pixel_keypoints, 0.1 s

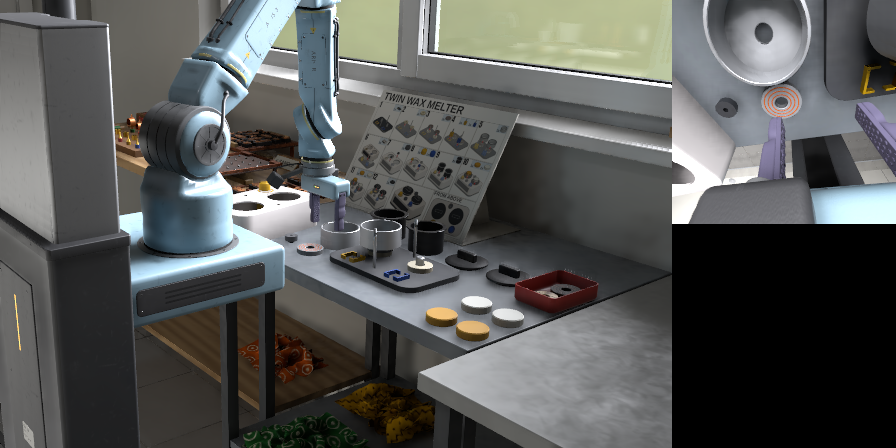R -38 -15 1691, -2 95 30, 65 24 -72, 62. Base. Camera 556, 2 -96 -29

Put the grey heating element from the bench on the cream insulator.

R468410513455488513479503512 B500500500
